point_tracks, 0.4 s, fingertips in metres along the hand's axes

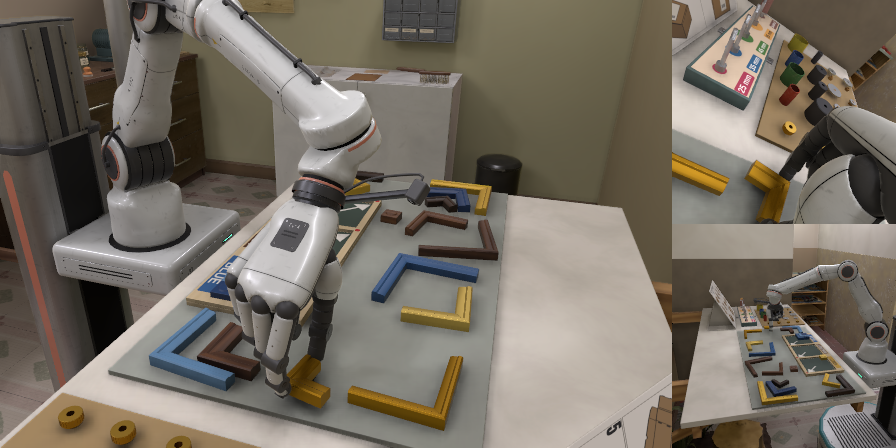R -44 171 651, 0 91 41, -51 36 -79, 30, tips 22 31 177, 22 103 178, 9 62 98, -14 57 87, -30 57 79. Base. Camera 472, 0 -91 -42
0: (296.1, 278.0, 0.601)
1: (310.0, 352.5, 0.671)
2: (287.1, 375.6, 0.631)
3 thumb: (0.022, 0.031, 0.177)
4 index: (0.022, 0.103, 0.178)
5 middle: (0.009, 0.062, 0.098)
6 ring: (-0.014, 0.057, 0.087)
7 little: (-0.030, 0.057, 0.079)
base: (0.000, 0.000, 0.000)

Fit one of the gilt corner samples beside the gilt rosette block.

0: (296.5, 238.2, 0.598)
1: (305.9, 319.8, 0.662)
2: (292.6, 335.4, 0.633)
3 thumb: (0.022, 0.050, 0.173)
4 index: (0.024, 0.085, 0.174)
5 middle: (0.009, 0.061, 0.092)
6 ring: (-0.014, 0.058, 0.082)
7 little: (-0.030, 0.058, 0.076)
